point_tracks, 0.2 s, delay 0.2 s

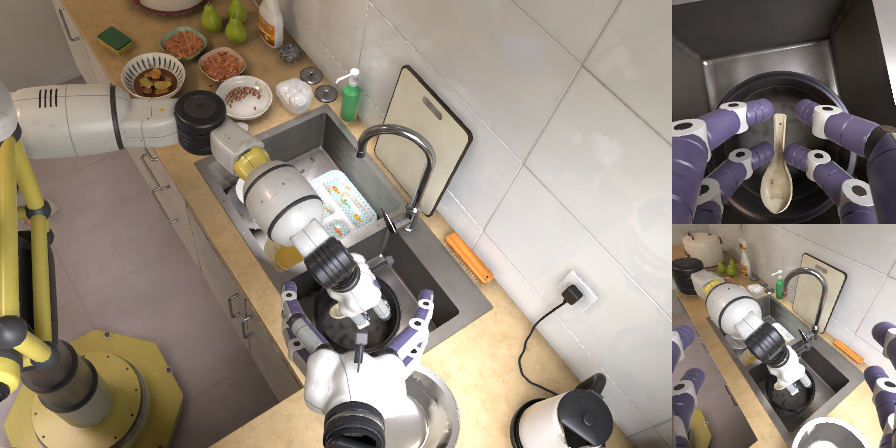R 35 146 1040, 4 -53 85, 100 6 -1, 202, tips 29 -117 235, 29 116 235, -29 116 235, -29 -116 235. L 85 199 1583, 29 35 89, 38 81 -44, 24, tips 29 25 235, 29 -25 235, -29 -24 236, -29 11 232. Camera 1648, 9 -51 -86
0: (354.4, 358.6, 0.939)
1: (290.7, 304.1, 1.041)
2: (419.8, 312.3, 1.040)
3: (0.029, -0.117, 0.235)
4: (0.029, 0.116, 0.235)
5: (-0.029, 0.116, 0.235)
6: (-0.029, -0.116, 0.235)
10: (355.8, 287.7, 1.477)
11: (371.2, 306.8, 1.574)
12: (364.4, 292.1, 1.593)
13: (0.029, 0.025, 0.235)
14: (0.029, -0.025, 0.235)
15: (-0.029, -0.024, 0.236)
16: (-0.029, 0.011, 0.232)

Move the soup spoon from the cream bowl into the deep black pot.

0: (354.3, 358.7, 0.939)
1: (290.6, 304.1, 1.041)
2: (419.7, 312.3, 1.040)
10: (354.1, 292.2, 1.503)
11: (369.5, 310.8, 1.600)
12: (362.9, 296.4, 1.620)
13: (0.029, 0.024, 0.235)
15: (-0.029, -0.013, 0.233)
16: (-0.029, -0.001, 0.226)
